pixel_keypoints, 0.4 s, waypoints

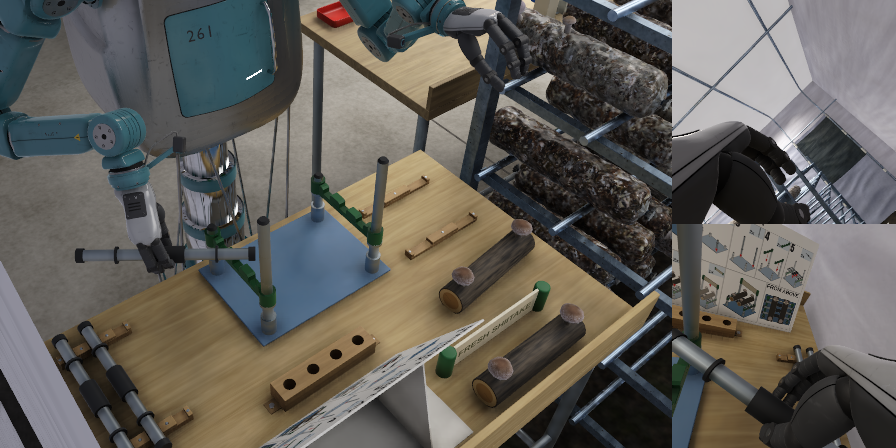R -290 49 1197, 14 57 81, 9 80 -59, 26, tips 16 27 125, 23 68 125, 6 67 125. L 261 -226 1069, 49 87 -4, -38 26 89, 33, tips 15 -23 124, 24 -71 126, 7 -70 125. Base. Camera 1066, 3 -71 -70

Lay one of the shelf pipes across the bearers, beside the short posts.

R344448525362491525366511536t501515496i499493498m500493497 L630177500t501500500i500500500m500500500 B500500500
